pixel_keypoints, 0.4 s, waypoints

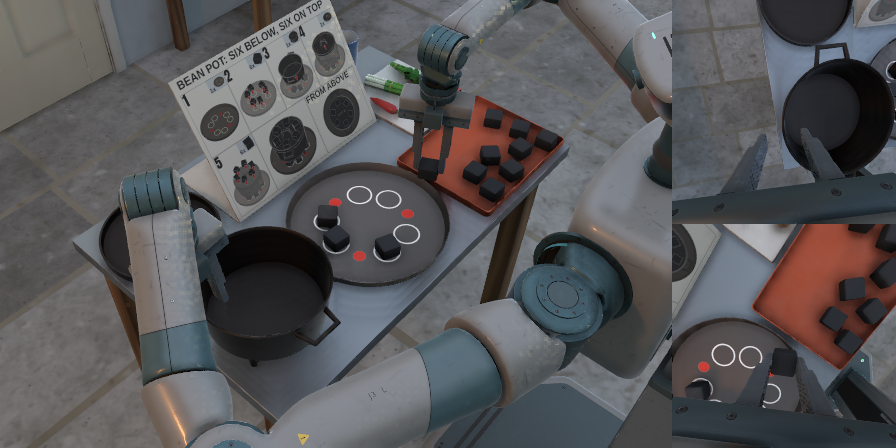R 182 -118 1389, 1 67 74, 96 19 -18, 37. L -198 126 1070, 8 60 80, 66 -63 40, 54. Base. Camera 1040, 0 -67 -74

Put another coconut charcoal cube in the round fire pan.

R578411469561476471584485470 L348557500 B500500500
